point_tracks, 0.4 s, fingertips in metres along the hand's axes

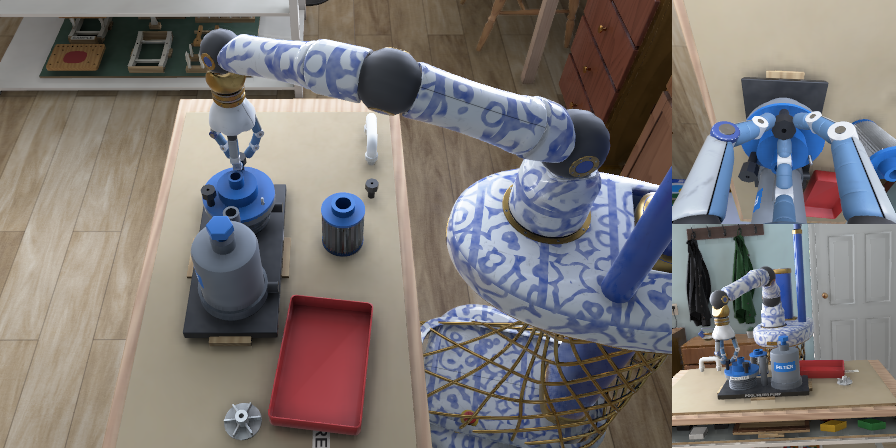R -197 -138 1279, -1 62 78, 89 36 -28, 25, tips 0 -20 148, 18 10 147, -18 11 148. Base. Camera 1874, 0 -62 -78
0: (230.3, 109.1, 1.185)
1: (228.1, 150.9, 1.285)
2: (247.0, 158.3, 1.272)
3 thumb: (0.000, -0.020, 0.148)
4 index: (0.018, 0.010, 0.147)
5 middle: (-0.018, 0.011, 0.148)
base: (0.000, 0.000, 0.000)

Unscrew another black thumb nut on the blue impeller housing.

0: (230.2, 109.1, 1.185)
1: (231.4, 153.3, 1.281)
2: (243.7, 155.8, 1.277)
3 thumb: (0.000, 0.005, 0.134)
4 index: (-0.009, -0.005, 0.129)
5 middle: (0.009, -0.005, 0.129)
